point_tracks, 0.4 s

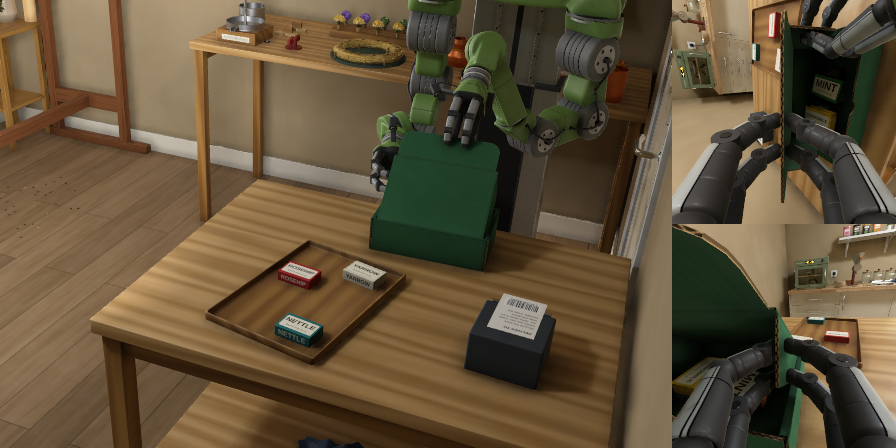R 118 -90 1686, -9 53 -84, -100 -4 8, 0, tips 19 -6 146, 18 6 145, -18 7 145, -18 -5 146. L 251 -170 1654, -32 85 -42, 16 49 86, 0, tips 18 8 147, 18 -9 148, -18 -8 147, -18 9 148. Base. Camera 808, 5 -88 -46
0: (392.2, 154.5, 1.787)
1: (395.4, 180.7, 1.685)
2: (386.0, 180.4, 1.687)
3: (0.019, -0.006, 0.146)
4: (0.018, 0.006, 0.145)
5: (-0.018, 0.007, 0.145)
6: (-0.018, -0.005, 0.146)
10: (470.2, 95.9, 1.705)
11: (456.1, 144.0, 1.663)
12: (455.9, 138.3, 1.645)
13: (0.018, 0.008, 0.147)
14: (0.018, -0.009, 0.148)
15: (-0.018, -0.008, 0.147)
16: (-0.018, 0.009, 0.148)
base: (0.000, 0.000, 0.000)

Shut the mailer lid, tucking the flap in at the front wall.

0: (392.3, 154.6, 1.788)
1: (395.6, 180.5, 1.685)
2: (386.2, 180.2, 1.687)
3: (0.019, 0.022, 0.125)
4: (0.017, -0.026, 0.125)
5: (-0.019, -0.028, 0.124)
6: (-0.018, 0.036, 0.112)
10: (469.4, 111.9, 1.744)
11: (455.5, 150.2, 1.675)
12: (455.8, 142.9, 1.661)
13: (0.018, -0.022, 0.128)
14: (0.018, 0.031, 0.117)
15: (-0.018, 0.031, 0.118)
16: (-0.018, -0.031, 0.119)
